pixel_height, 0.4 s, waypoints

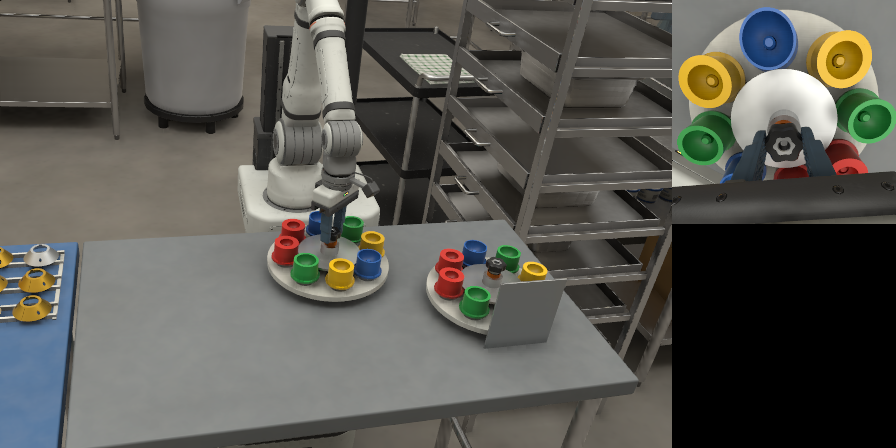R 68 811 1289, 0 100 0, -57 0 -82, 36. Base. Camera 912, 5 52 85, 100 -10 0

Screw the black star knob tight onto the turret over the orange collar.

R331232100500502500518 B500500500
